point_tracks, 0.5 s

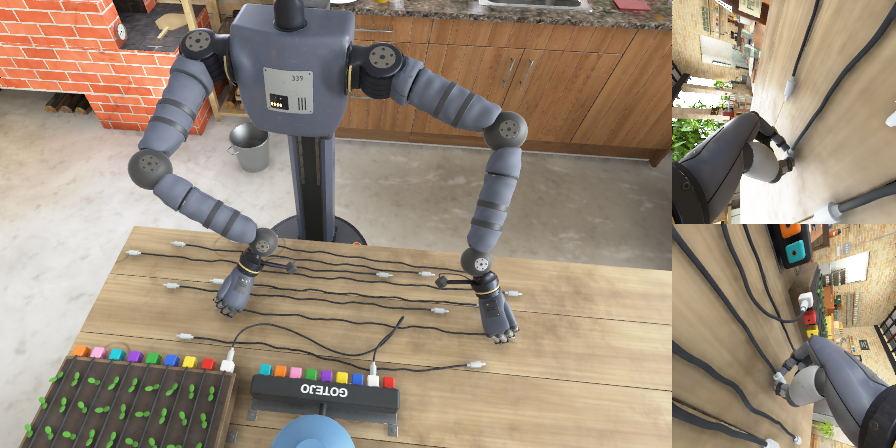R -292 223 1058, -58 46 67, -10 78 -62, 2, tips 14 35 124, 16 59 125, 7 44 65, -10 41 58, -21 41 52. L 426 285 1017, 57 56 60, 10 -77 62, 2, tips 15 -35 124, 16 -59 126, 7 -44 65, -10 -41 57, -21 -40 52. Base. Camera 990, 1 -61 -79
0: (245.0, 290.8, 0.978)
1: (226.9, 302.8, 1.065)
2: (224.7, 310.1, 1.052)
3: (0.014, 0.035, 0.124)
4: (0.016, 0.059, 0.125)
5: (0.007, 0.044, 0.065)
6: (-0.010, 0.041, 0.058)
7: (-0.021, 0.041, 0.052)
10: (485.1, 314.0, 0.944)
11: (500.2, 329.8, 1.023)
12: (501.5, 337.8, 1.010)
13: (0.015, -0.035, 0.124)
14: (0.016, -0.059, 0.126)
15: (0.007, -0.044, 0.065)
16: (-0.010, -0.041, 0.057)
17: (-0.021, -0.040, 0.052)
base: (0.000, 0.000, 0.000)

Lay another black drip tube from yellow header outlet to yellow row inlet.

0: (247.6, 284.8, 0.959)
1: (228.1, 298.7, 1.043)
2: (226.4, 305.6, 1.030)
3: (0.015, 0.039, 0.123)
4: (0.017, 0.055, 0.124)
5: (0.007, 0.044, 0.067)
6: (-0.010, 0.042, 0.059)
7: (-0.022, 0.041, 0.054)
10: (483.1, 305.8, 0.922)
11: (499.6, 324.3, 0.997)
12: (500.4, 331.7, 0.985)
13: (0.016, -0.039, 0.123)
14: (0.017, -0.053, 0.124)
15: (0.007, -0.045, 0.066)
16: (-0.011, -0.042, 0.058)
17: (-0.022, -0.041, 0.054)
